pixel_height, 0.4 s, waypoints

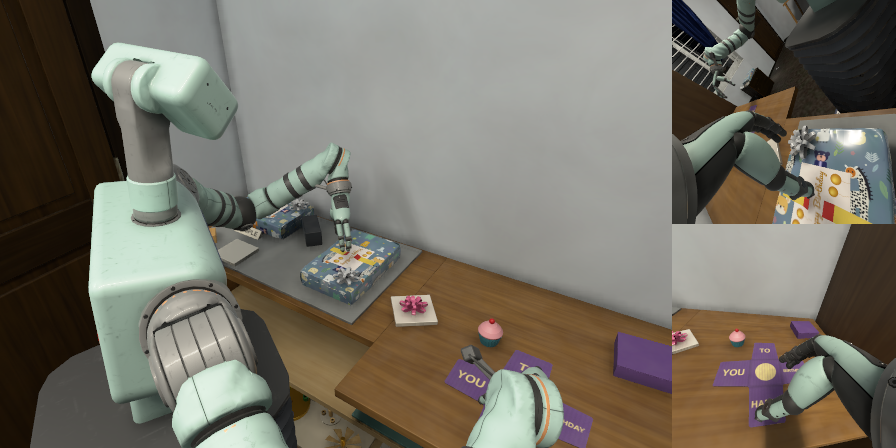R 237 590 476, -22 83 51, 92 0 40, 64, tips 11 -1 105, 18 75 108, 3 76 106. L -18 606 967, 0 100 0, -21 0 98, 69, tips 13 2 104, 18 -80 105, 4 -80 106. Base. Camera 750, -3 50 86, 100 5 0

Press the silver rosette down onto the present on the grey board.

R504388160500500500507t501499500i500509497m500505498 L340209200500500500501t500500500i500500500m500500500 B500500500
